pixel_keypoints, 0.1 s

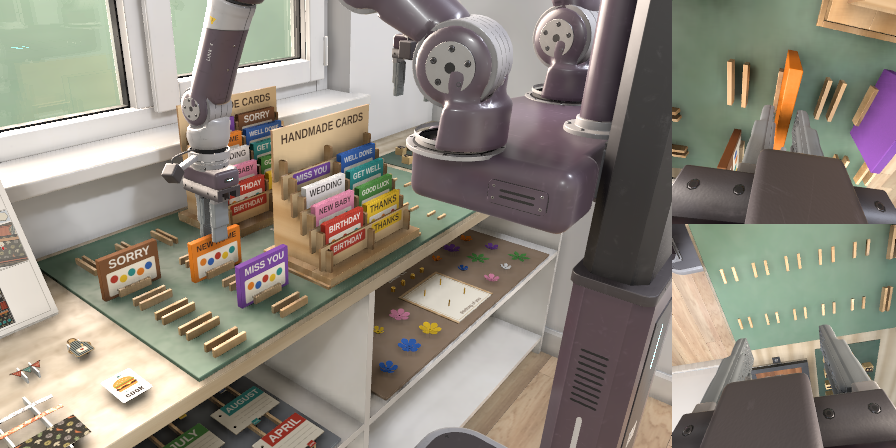R 173 -293 1292, -1 91 42, -76 -28 58, 70. L -217 13 1027, -3 92 39, 76 27 -59, 21. Base. Camera 1289, 1 -91 -42

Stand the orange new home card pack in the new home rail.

L374413500381511506375507494 B500500500
